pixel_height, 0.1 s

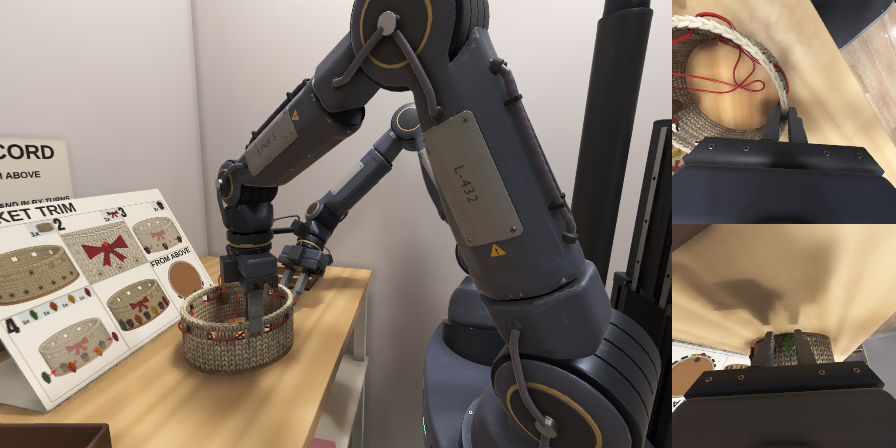R -110 317 717, -34 74 -58, 86 0 -51, 29. L -130 262 498, 0 100 0, 50 0 -87, 11. Base. Camera 347, 0 20 98, 100 -1 0

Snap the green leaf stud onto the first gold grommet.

R294285043513529489500 L253321086500500500489 B500500500
